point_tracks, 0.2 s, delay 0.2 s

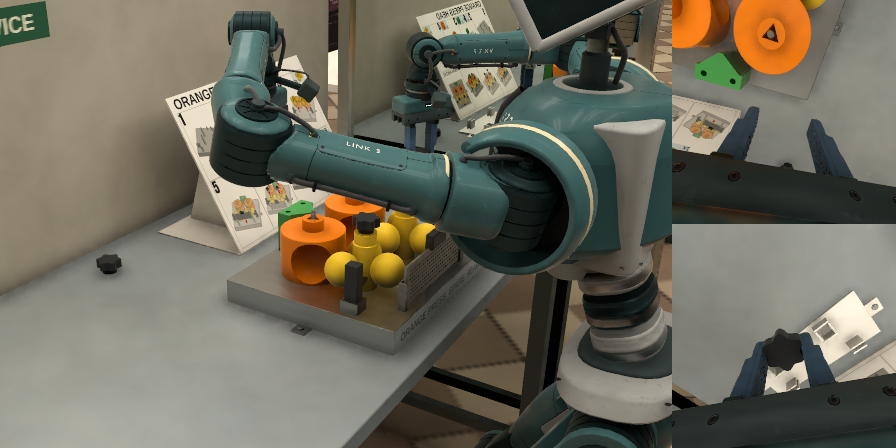R 168 -141 1661, 0 92 40, -87 20 -45, 35. L -121 -83 1271, -1 92 40, -48 35 -81, 54. Base. Camera 644, 1 -92 -40
0: (421.2, 94.6, 1.613)
1: (430.1, 150.8, 1.673)
2: (407.5, 155.2, 1.649)
10: (254.1, 92.4, 1.222)
11: (242.5, 176.2, 1.241)
12: (269.3, 161.9, 1.300)
base: (0.000, 0.000, 0.000)

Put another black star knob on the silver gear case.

0: (418.9, 96.0, 1.512)
1: (419.1, 157.0, 1.566)
2: (413.7, 159.8, 1.551)
10: (254.0, 92.5, 1.222)
11: (242.4, 176.3, 1.240)
12: (269.2, 162.0, 1.300)
